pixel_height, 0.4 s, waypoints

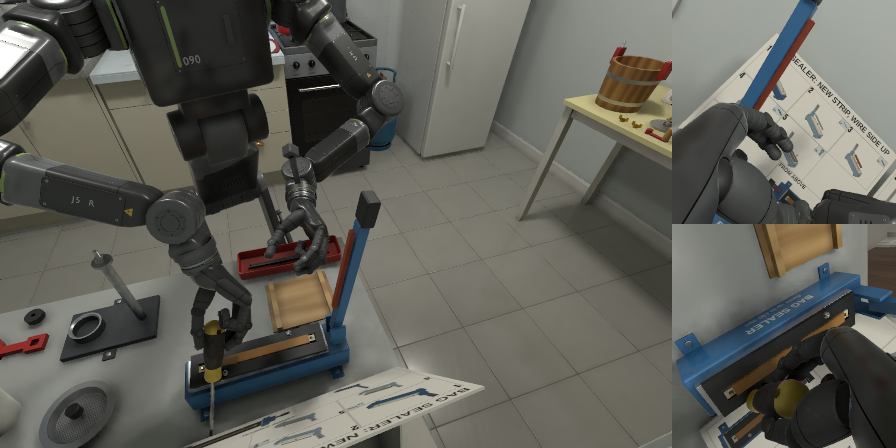R -211 525 285, -21 69 -69, 75 57 34, 30, tips 15 24 125, 24 69 125, 7 69 126, -10 40 66, -21 39 60. L -94 443 395, -50 17 -85, -86 0 51, 48, tips 15 -15 124, 23 -78 125, 6 -79 125, -10 -40 66, -21 -39 60. Base. Camera 659, -1 68 74, 100 1 0

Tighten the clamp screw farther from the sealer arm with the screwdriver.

R214339135501500500482t502522494i499491498m499490496r500500497l501500497 L285258217t500500500i500500500m500500500r500500499l500500500 B500500500
